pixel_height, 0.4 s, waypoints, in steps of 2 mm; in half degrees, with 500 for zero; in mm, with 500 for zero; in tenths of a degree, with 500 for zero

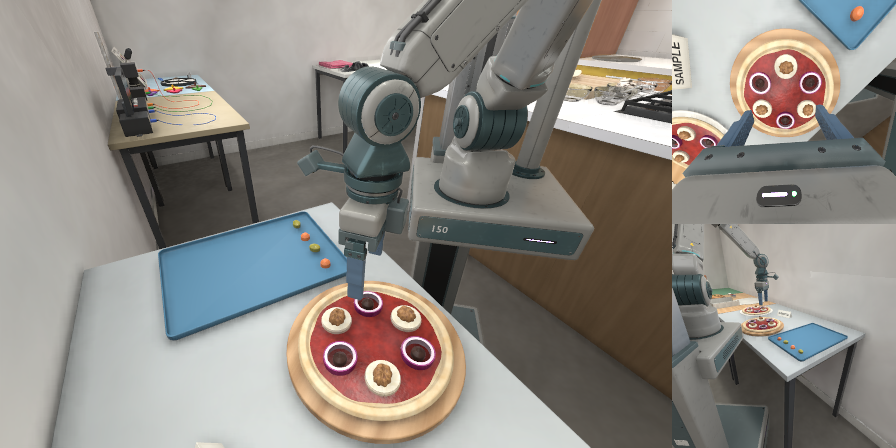R 42 308 346, -1 100 -1, 36 1 93, 90. Base. Camera 1285, 0 56 83, 100 1 0

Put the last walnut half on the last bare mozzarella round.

R370263494500500500500 B500500500
